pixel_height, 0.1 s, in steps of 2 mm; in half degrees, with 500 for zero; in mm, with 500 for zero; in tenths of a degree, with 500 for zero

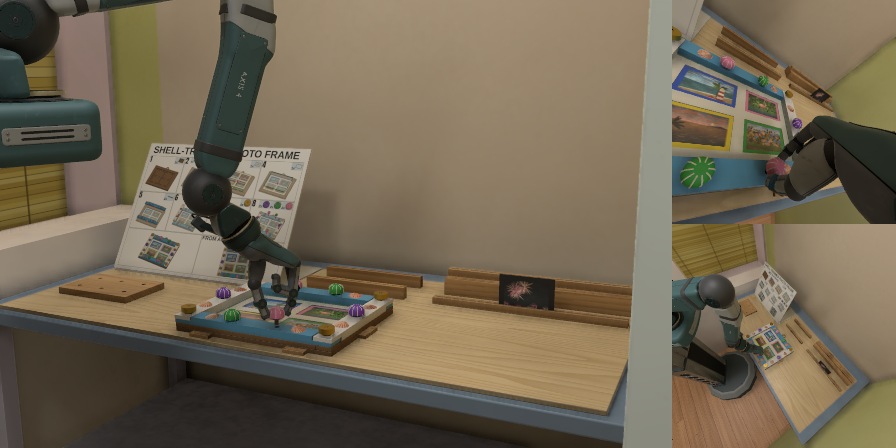R -103 390 1257, 1 100 -3, 90 1 43, 12, tips 16 28 124, 16 65 125, 7 45 63. Base. Camera 1259, 0 19 98, 100 1 0

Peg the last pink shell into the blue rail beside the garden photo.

R276310434498497500488t501518495i502483494m500500500 B500500500
